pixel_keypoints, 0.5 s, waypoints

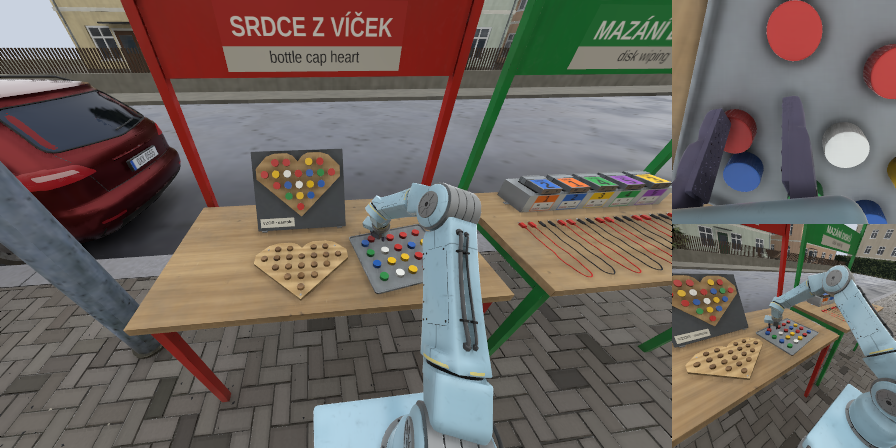R 195 59 941, 21 57 80, 77 40 -49, 40. Base. Camera 659, 0 -79 -62

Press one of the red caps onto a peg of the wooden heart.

R543489487537510491552519486 B500500500
